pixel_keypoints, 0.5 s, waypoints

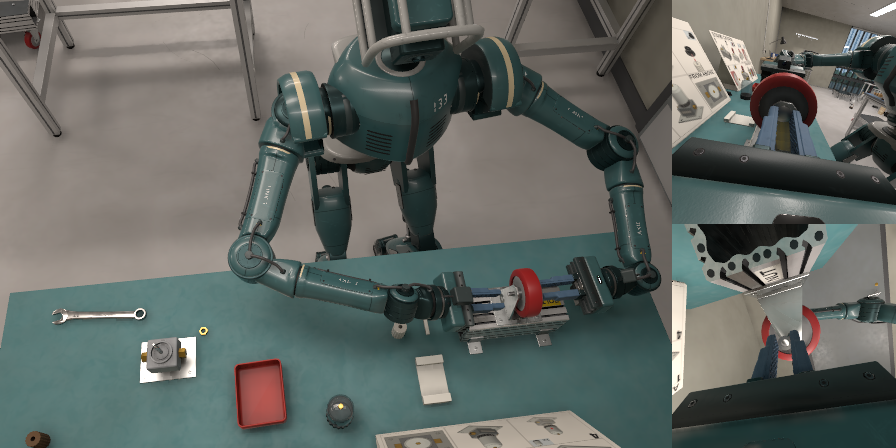R 324 155 1104, 96 1 29, -12 -90 42, 18. L 429 135 1114, -99 10 -10, -14 -87 48, 17. Base. Camera 1204, 2 -47 -88

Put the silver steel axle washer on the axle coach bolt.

R606613503660621504656599502 L761587500
